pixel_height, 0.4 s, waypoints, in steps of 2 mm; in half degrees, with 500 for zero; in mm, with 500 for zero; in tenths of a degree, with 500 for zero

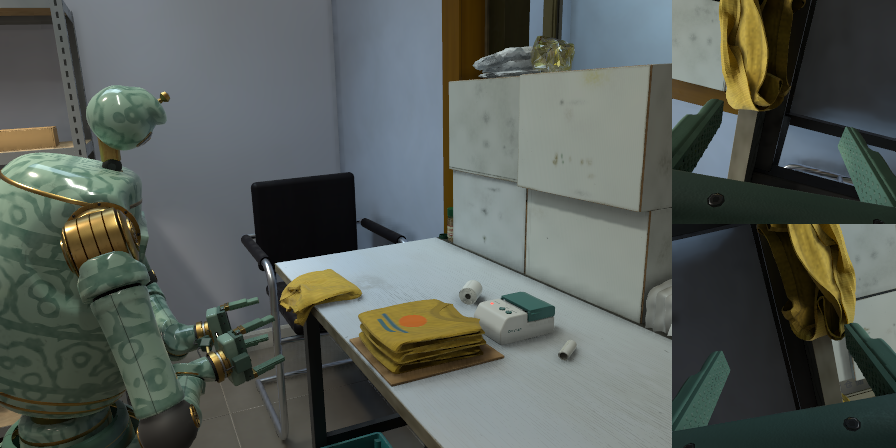R -175 545 1148, 84 -15 52, -14 -99 -6, 94. L -226 545 1269, 97 -15 20, 14 99 6, 94. Base. Camera 1228, -1 24 97, 100 6 0

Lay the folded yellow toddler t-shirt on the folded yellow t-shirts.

R281332346518500456496 L266314346517501455496 B500500500
